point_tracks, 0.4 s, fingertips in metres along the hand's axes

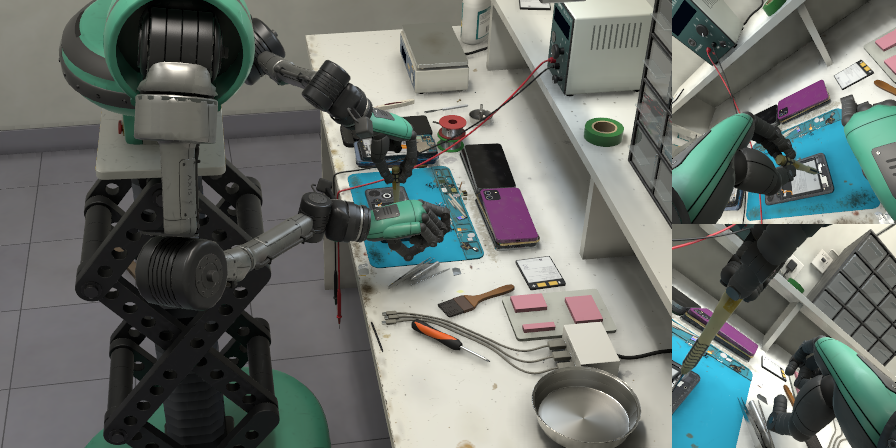R 163 36 1797, 62 59 52, 77 -57 -27, 16, tips 17 25 106, 17 68 107, 6 44 74, -10 41 66, -21 39 60. L 98 -83 1830, 6 79 61, -92 28 -27, 5, tips 15 -38 124, 24 -57 125, 6 -58 124, -11 -43 56, -22 -42 51. Base. Camera 1888, -1 -81 -58
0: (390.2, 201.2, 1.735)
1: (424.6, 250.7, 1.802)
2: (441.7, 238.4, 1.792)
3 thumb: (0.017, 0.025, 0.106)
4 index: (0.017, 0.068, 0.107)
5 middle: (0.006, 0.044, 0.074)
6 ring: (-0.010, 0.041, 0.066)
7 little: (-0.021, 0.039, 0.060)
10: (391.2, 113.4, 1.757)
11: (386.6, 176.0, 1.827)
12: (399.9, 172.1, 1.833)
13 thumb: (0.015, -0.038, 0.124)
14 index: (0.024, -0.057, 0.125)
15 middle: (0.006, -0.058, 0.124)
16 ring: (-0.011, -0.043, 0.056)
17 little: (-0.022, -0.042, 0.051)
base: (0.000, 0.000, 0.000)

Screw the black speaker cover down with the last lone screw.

3 thumb: (0.017, 0.025, 0.107)
4 index: (0.017, 0.068, 0.108)
10: (391.3, 112.4, 1.756)
11: (388.0, 174.7, 1.826)
12: (398.7, 171.5, 1.832)
13 thumb: (0.016, -0.047, 0.121)
14 index: (0.023, -0.051, 0.123)
15 middle: (0.005, -0.054, 0.123)
16 ring: (-0.010, -0.043, 0.057)
17 little: (-0.022, -0.042, 0.052)
